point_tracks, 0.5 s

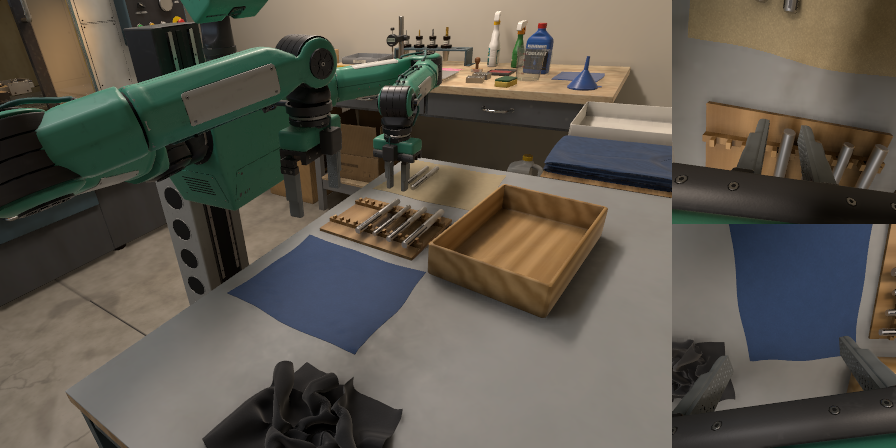R -32 -49 721, 6 88 48, 48 -44 76, 110. L 156 -101 1109, 7 88 47, 80 23 -55, 30. Base. Camera 514, -6 -88 -48
0: (309.4, 121.6, 0.664)
1: (294.1, 209.7, 0.672)
2: (334.7, 178.7, 0.770)
10: (396.1, 137.7, 1.052)
11: (405.1, 185.3, 1.095)
12: (387.7, 181.7, 1.123)
base: (0.000, 0.000, 0.000)

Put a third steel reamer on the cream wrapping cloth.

0: (309.2, 121.5, 0.664)
1: (293.9, 209.7, 0.672)
2: (334.6, 178.6, 0.770)
10: (379.6, 150.6, 0.988)
11: (389.9, 201.0, 1.029)
12: (370.8, 196.4, 1.059)
